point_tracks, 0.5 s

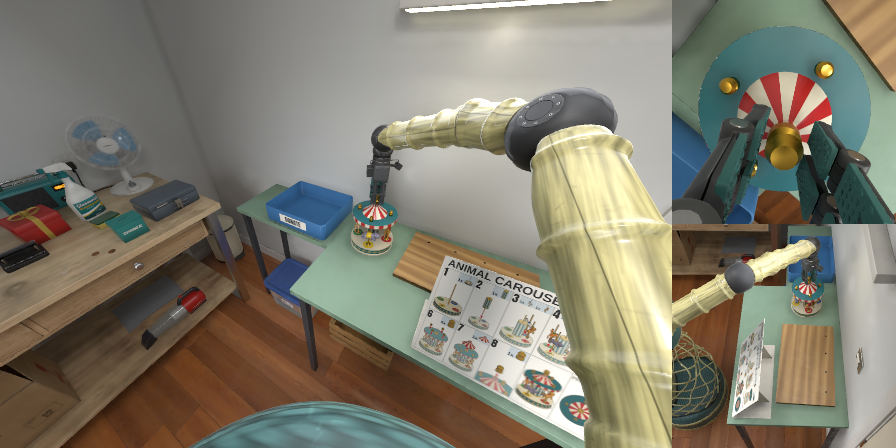R 163 -108 898, 0 78 62, -4 62 -78, 34. Camera 712, 0 -78 -62
0: (379.3, 168.1, 0.824)
1: (375.0, 192.6, 0.919)
2: (376.4, 199.8, 0.877)

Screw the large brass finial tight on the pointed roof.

0: (379.5, 168.0, 0.823)
1: (369.6, 194.1, 0.909)
2: (382.2, 197.9, 0.886)
